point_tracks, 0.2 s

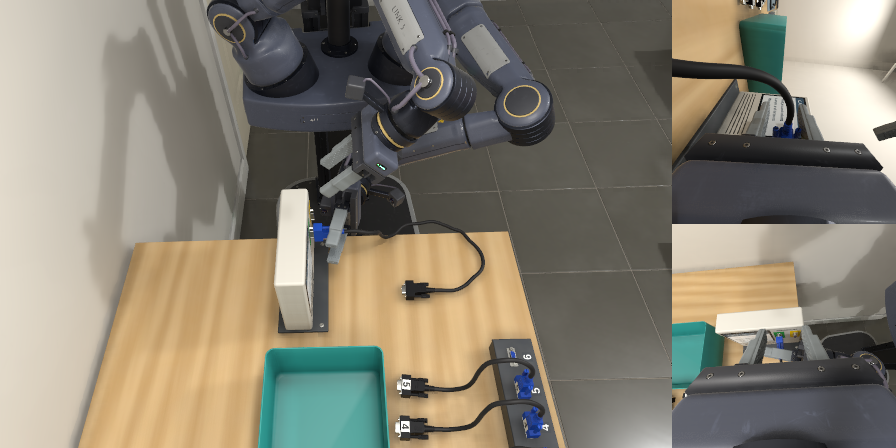R -10 -77 804, -69 44 58, -1 -80 60, 50. L -4 43 880, -24 78 -58, -4 -60 -80, 40. Camera 1632, -4 -61 -79
0: (384.9, 132.6, 0.735)
1: (328.6, 190.9, 0.783)
2: (328.5, 158.0, 0.825)
10: (348.0, 196.0, 0.949)
11: (331.7, 237.9, 0.856)
12: (333.1, 257.4, 0.904)

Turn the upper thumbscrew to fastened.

0: (384.9, 132.5, 0.735)
1: (328.6, 190.8, 0.783)
2: (328.6, 158.0, 0.825)
10: (348.2, 190.7, 0.959)
11: (332.2, 231.6, 0.865)
12: (333.5, 251.3, 0.913)
